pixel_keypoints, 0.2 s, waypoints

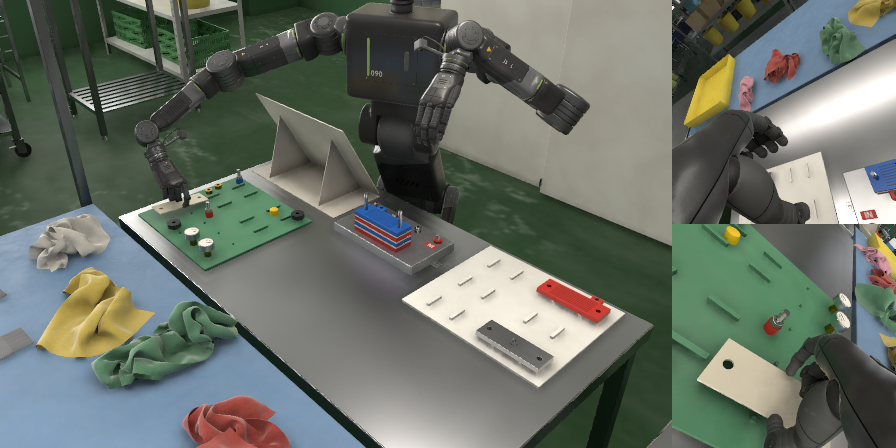R -469 -62 1909, 2 85 53, 66 39 -65, 30, tips 15 16 113, 16 78 113, 7 45 63, -11 42 56, -22 42 51. L 222 -213 1481, 2 85 52, 58 -43 69, 68, tips 14 -5 124, 21 -88 126, 4 -88 126, -12 -88 122, -27 -88 110. Base. Camera 968, -2 -85 -52

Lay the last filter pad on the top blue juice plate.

R337401493339452490346458495t500512498i501488497m500500501r500500500l500500500 L602280491607346493589365490t500500500i500500500m500500500r500500500l499497499 B500501500
